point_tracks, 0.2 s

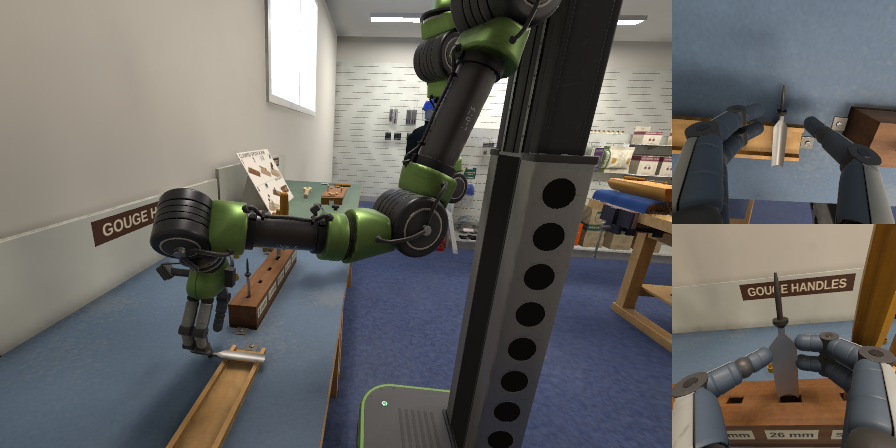R -170 27 885, -100 -2 6, 7 -27 96, 21, tips 0 -20 129, 12 19 130, -12 19 130. L -223 194 560, -12 95 28, 11 -27 96, 44, tips 0 31 146, 12 -30 147, -12 -30 147. Base. Camera 1185, 4 -96 -28
0: (316.9, 233.7, 0.877)
1: (272.3, 234.9, 0.865)
2: (276.0, 230.4, 0.905)
3: (0.000, -0.020, 0.129)
4: (0.012, 0.019, 0.130)
5: (-0.012, 0.019, 0.130)
10: (208.9, 271.1, 0.526)
11: (217.1, 322.6, 0.590)
12: (199.4, 344.5, 0.529)
13: (0.000, 0.031, 0.146)
14: (0.012, -0.030, 0.147)
15: (-0.012, -0.030, 0.147)
base: (0.000, 0.000, 0.000)

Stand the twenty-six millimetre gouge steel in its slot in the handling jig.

0: (316.5, 235.3, 0.878)
1: (272.7, 234.8, 0.874)
2: (275.2, 231.9, 0.899)
3: (0.000, -0.013, 0.126)
4: (0.012, 0.013, 0.128)
5: (-0.012, 0.013, 0.128)
10: (209.0, 271.2, 0.526)
11: (217.2, 322.7, 0.590)
12: (199.4, 344.6, 0.529)
